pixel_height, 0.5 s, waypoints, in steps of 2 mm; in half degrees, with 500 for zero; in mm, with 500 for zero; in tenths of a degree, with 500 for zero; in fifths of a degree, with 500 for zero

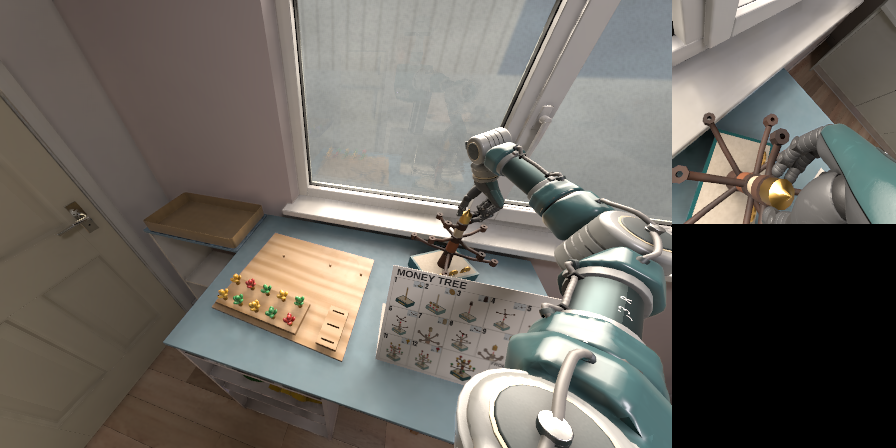R 406 426 547, -32 95 2, 94 32 -8, 30, tips 15 24 125, 24 67 125, 6 69 125, -10 43 56, -22 42 51. Base. Head -30 40. Camera 1615, 0 64 76, 100 0 0

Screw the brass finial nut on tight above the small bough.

R466214595499369502506t499497499i500504500m500503500r500498503l501498503 B500500500 E502500
